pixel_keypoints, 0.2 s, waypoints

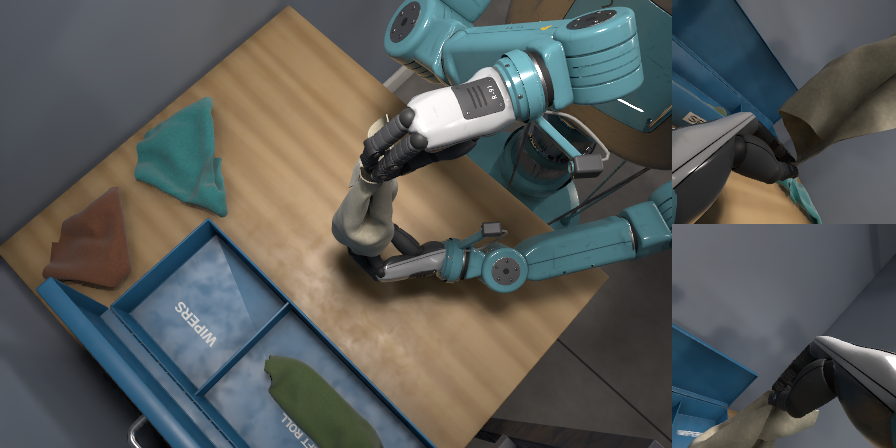R 42 -52 557, -62 41 67, -72 4 -69, 0, tips 15 31 124, 18 45 123, 5 46 125. L 28 -3 816, -71 -69 13, 70 -68 22, 0, tips 14 -36 126, 18 -49 125, 4 -49 126. Base. Camera 1773, 1 -29 -96

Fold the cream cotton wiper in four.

R636321500t502517494i502490495m499496498 L579582500524486500513503499t503477492i501513495m501506497 B500500500
